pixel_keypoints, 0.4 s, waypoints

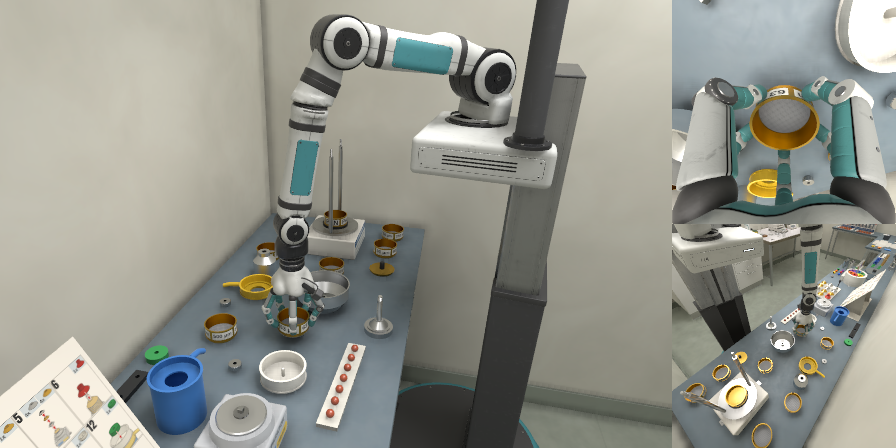R -106 235 1172, -2 91 41, -97 -11 21, 74, tips 0 -45 146, 43 -14 146, 27 37 146, -26 36 146, -42 -14 146. Base. Camera 749, 1 -91 -41

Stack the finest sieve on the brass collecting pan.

R464521503480587504450582502t500511497i485505495m490487496r509487496l515505495 B500500500
